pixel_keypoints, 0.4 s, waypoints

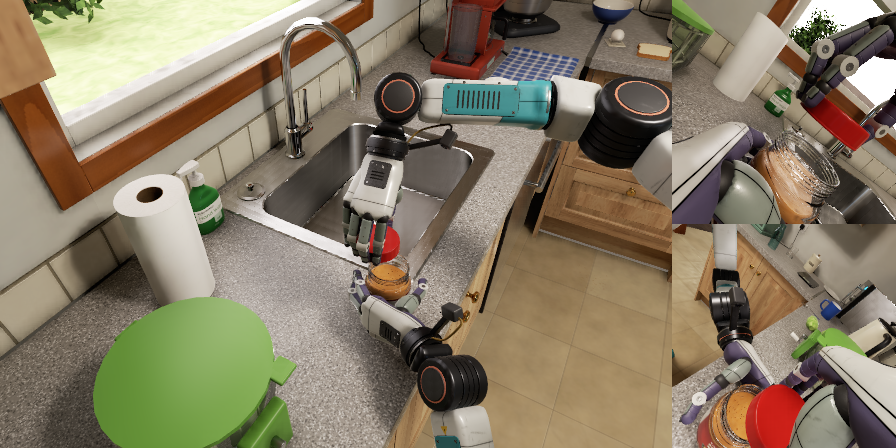R 72 26 739, 3 74 67, -38 63 -68, 65, tips 14 8 123, 21 87 123, 4 88 123, -13 82 120, -28 81 106. L 92 99 798, 19 -49 85, 98 10 -16, 93, tips 15 10 122, 21 -104 119, 4 -105 123, -12 -105 120, -28 -101 98. Camera 668, -4 -75 -66

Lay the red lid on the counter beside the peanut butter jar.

R500426558514495538489528567t503536491i498475499m501488499r501495499l500500500 L540679450583610456516597458t500499500i500499499m500500500r500500500l500500500
